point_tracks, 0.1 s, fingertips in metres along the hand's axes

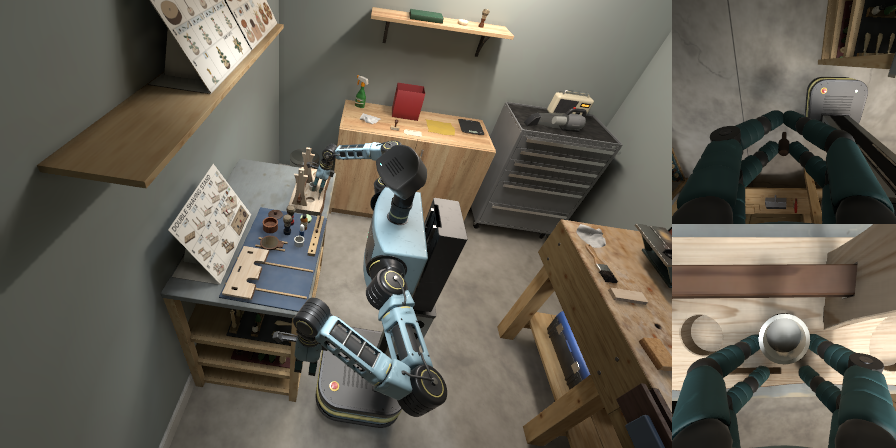R -94 -192 1845, -31 67 68, 12 -68 72, 39, tips 18 -27 131, 19 28 131, -19 23 130, -19 -23 130. L -79 377 968, -11 74 67, 11 -66 75, 0, tips 19 6 130, 19 -7 130, -19 -13 131, -19 12 131. Base. Camera 1155, 11 -73 -67
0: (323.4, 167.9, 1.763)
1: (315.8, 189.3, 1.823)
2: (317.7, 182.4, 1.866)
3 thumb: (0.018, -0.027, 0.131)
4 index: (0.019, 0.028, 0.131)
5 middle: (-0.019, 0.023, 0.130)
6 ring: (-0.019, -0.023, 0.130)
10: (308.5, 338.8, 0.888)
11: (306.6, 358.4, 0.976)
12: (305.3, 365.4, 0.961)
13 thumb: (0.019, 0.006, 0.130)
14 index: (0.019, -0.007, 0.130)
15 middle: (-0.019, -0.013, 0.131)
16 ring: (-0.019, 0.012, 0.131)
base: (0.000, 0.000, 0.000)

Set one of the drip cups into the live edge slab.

0: (323.6, 166.6, 1.759)
1: (316.2, 187.2, 1.824)
2: (317.6, 182.1, 1.856)
3 thumb: (0.018, -0.025, 0.130)
4 index: (0.019, 0.025, 0.130)
5 middle: (-0.019, 0.025, 0.130)
6 ring: (-0.019, -0.025, 0.130)
13 thumb: (0.019, 0.004, 0.129)
14 index: (0.019, -0.004, 0.129)
15 middle: (-0.019, -0.007, 0.130)
16 ring: (-0.019, 0.007, 0.130)
